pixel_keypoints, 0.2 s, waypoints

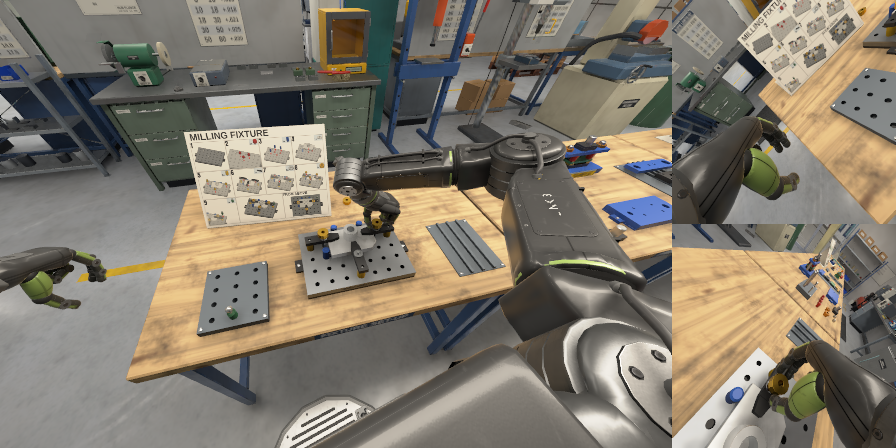R 121 -4 670, 0 69 73, 93 -27 25, 31, tips 15 23 125, 24 69 125, 6 68 125, -10 43 56, -22 42 51. L -488 127 448, 0 70 72, -4 72 -70, 39, tips 15 -20 124, 24 -74 125, 6 -74 125, -10 -40 66, -21 -39 59. Base. Head -23 46. Camera 573, 0 -69 -72

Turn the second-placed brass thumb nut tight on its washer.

R547446501534504488546488513t500499500i500502500m500502500r500500501l500500502 L190539500237618500261576500t500500500m499500500r500500500l500500500 B500500500
